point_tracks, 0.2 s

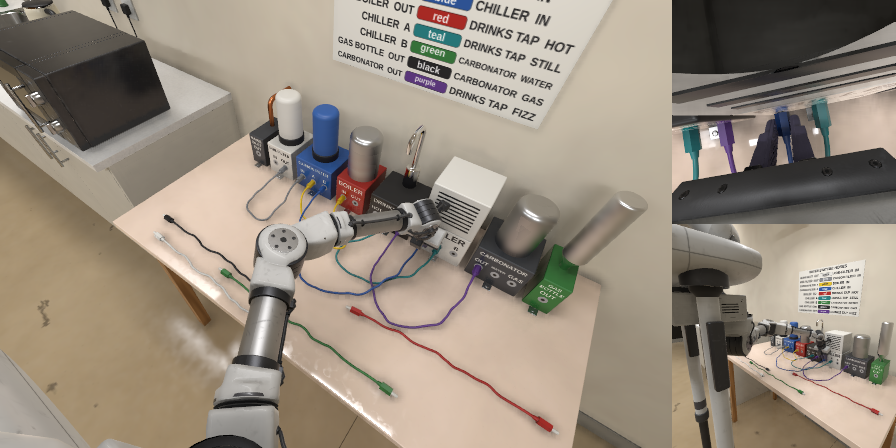R 257 52 977, 22 32 92, 83 44 -35, 17. Base. Camera 829, 3 -65 -76
0: (422.0, 228.2, 0.866)
1: (415.2, 237.7, 0.983)
2: (426.6, 243.3, 0.970)
base: (0.000, 0.000, 0.000)

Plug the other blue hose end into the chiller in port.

0: (423.3, 226.7, 0.871)
1: (419.4, 237.0, 0.985)
2: (425.5, 240.1, 0.978)
